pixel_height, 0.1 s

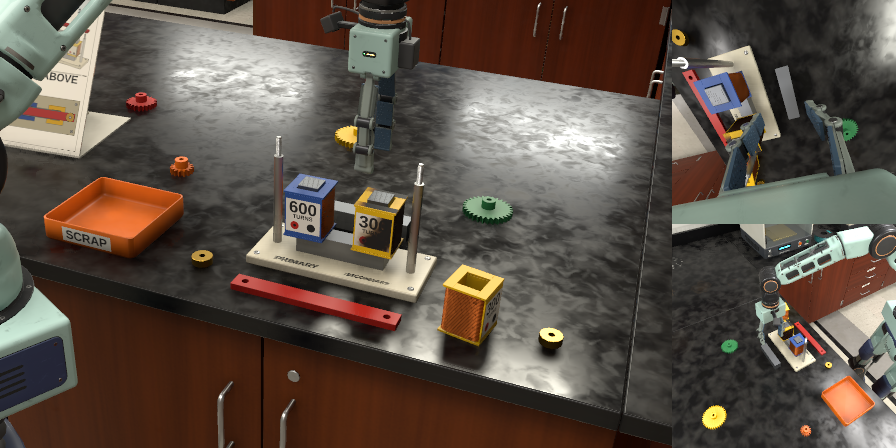R 78 506 1144, 1 100 0, 35 0 94, 74. Base. Camera 649, 2 48 87, 100 -5 0

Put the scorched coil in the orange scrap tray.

R376132178499500501500 B500500500
